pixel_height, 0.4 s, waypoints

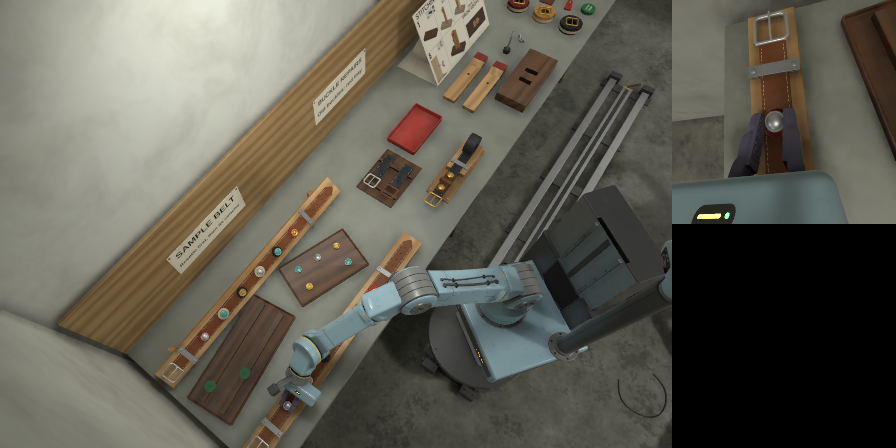R -207 1374 127, -43 64 -64, -83 0 56, 21. Base. Camera 1419, -4 89 44, 100 5 0

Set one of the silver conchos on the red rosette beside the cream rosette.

R284401041500500500479
